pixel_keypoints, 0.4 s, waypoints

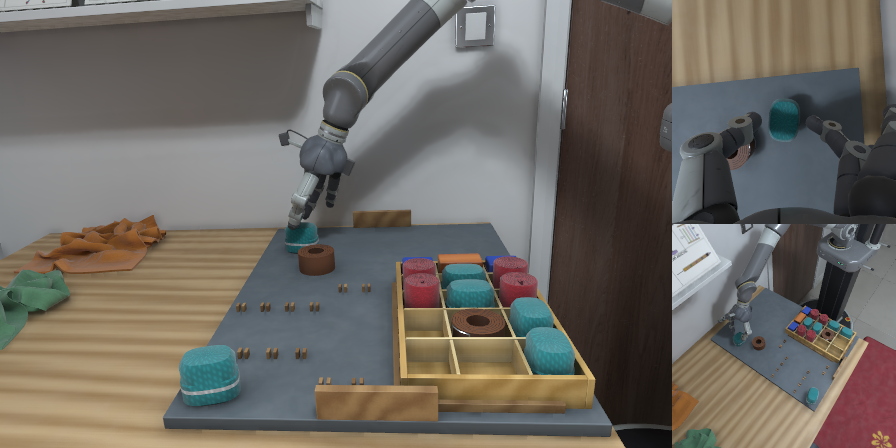R -74 -21 1100, -36 88 32, 23 -25 94, 61, tips 0 -43 175, 30 124 157, 0 41 178, -30 125 157. Camera 423, -6 -95 -31

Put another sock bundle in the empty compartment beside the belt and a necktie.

R485423505460505508470492502t500502500i500500500m500498500r500500500
